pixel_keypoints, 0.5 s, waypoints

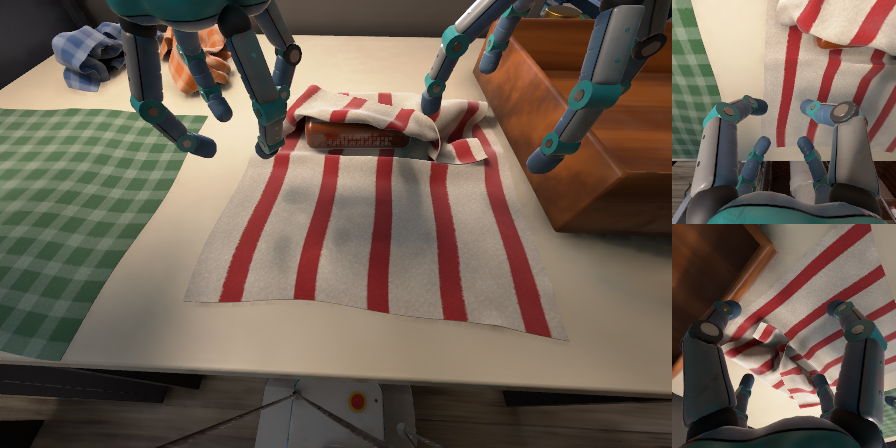R 140 -97 210, 1 54 84, -100 -2 3, 111, tips 0 -62 123, 62 0 123, 0 62 123, -62 0 123. L -75 -79 211, 0 58 82, 73 -56 39, 50, tips 0 32 123, 31 0 123, 0 -31 123, -31 0 123. Base. Head 3 54. Camera 212, 0 -58 -81

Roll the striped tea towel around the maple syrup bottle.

R850068426740332479614346431t500512500i480500500m500479500r522500500 L288081369435353441347420422t500500500i500500500m500500500r500500500 B500500500
